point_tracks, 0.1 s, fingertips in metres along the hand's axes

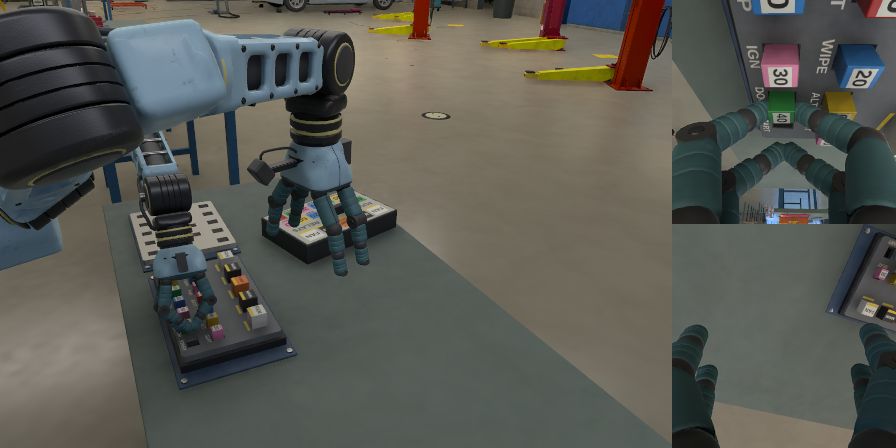R -26 20 672, -2 89 46, -68 -35 64, 112, tips 19 -66 131, 19 66 131, -19 66 131, -19 -66 131. L -246 168 887, 16 99 4, 91 -16 39, 11, tips 19 12 129, 19 -15 130, -19 -4 127, -19 5 127. Base. Camera 599, 2 -89 -46
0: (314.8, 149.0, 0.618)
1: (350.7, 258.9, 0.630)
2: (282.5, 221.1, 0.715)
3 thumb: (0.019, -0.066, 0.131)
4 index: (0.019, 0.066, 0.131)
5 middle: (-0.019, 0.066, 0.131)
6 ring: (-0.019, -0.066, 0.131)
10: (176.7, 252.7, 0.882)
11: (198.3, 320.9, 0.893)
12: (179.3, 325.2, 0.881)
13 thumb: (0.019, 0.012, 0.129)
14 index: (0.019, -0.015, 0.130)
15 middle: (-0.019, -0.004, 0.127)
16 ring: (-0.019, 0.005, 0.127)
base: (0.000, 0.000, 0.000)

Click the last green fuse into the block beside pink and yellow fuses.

0: (316.0, 149.6, 0.618)
1: (351.9, 259.6, 0.630)
2: (283.5, 221.6, 0.715)
10: (177.2, 252.0, 0.884)
11: (195.4, 320.7, 0.892)
12: (183.4, 323.5, 0.884)
13 thumb: (0.019, -0.019, 0.109)
14 index: (0.019, 0.030, 0.094)
15 middle: (-0.019, 0.030, 0.097)
16 ring: (-0.019, -0.030, 0.096)
